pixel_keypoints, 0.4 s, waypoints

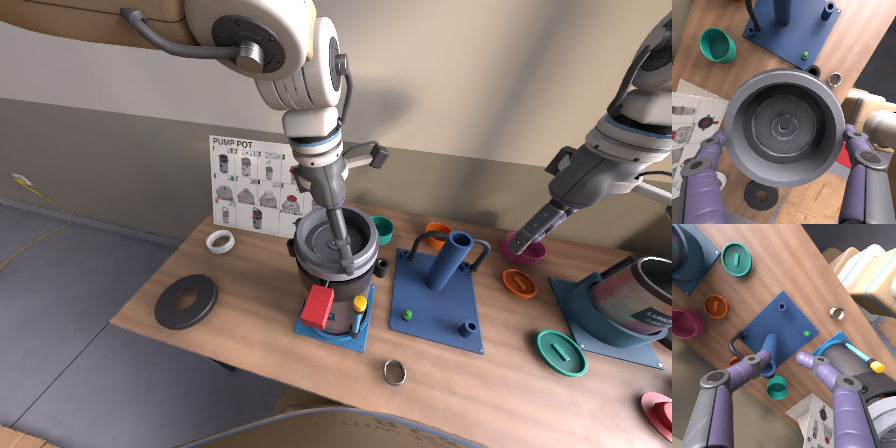R 291 25 340, 0 68 73, -87 36 -34, 28, tips 0 -23 146, 0 22 147. L 0 11 381, 14 65 74, 25 70 -66, 126, tips 0 74 146, 0 -73 146. Base. Camera 594, 0 -68 -73

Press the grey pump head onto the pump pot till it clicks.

R756423500699513502679533498t500501500i500499500 L484429510509563515489476498t500460506i500557501 B500500500
